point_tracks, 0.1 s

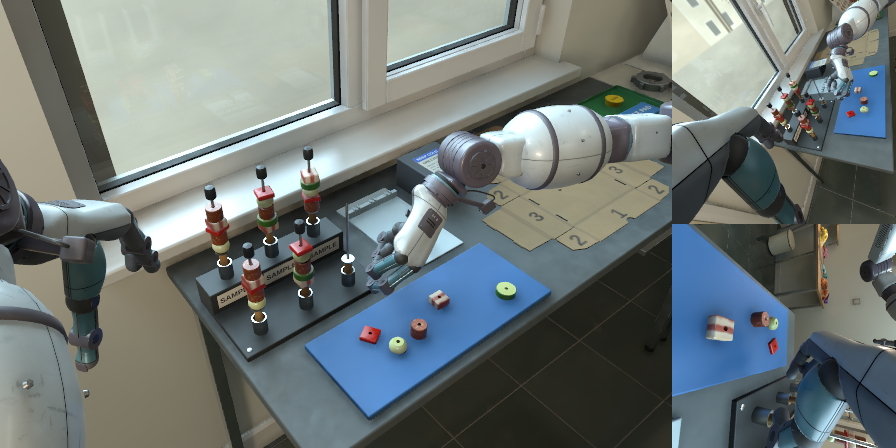R 63 77 1022, -66 43 61, -23 66 -72, 30, tips 24 23 135, 24 93 137, 8 55 92. L -242 87 639, 3 78 62, -15 62 -77, 119, tips 22 14 152, 30 -130 154, 6 -130 154. Base. Camera 1576, -3 -78 -62
0: (421.8, 238.3, 0.949)
1: (373.3, 256.5, 1.040)
2: (367.9, 276.8, 1.004)
3: (0.024, 0.023, 0.135)
4: (0.024, 0.093, 0.137)
5: (0.008, 0.055, 0.092)
10: (83.4, 216.0, 0.564)
11: (85.8, 351.5, 0.585)
12: (142.2, 259.9, 0.692)
13: (0.022, 0.014, 0.152)
14: (0.030, -0.130, 0.154)
15: (0.006, -0.130, 0.154)
base: (0.000, 0.000, 0.000)

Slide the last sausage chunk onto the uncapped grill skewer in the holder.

0: (418.6, 242.9, 0.932)
1: (378.4, 260.0, 1.035)
2: (370.0, 280.9, 1.002)
10: (83.2, 216.2, 0.564)
11: (85.6, 351.6, 0.585)
12: (142.0, 259.9, 0.692)
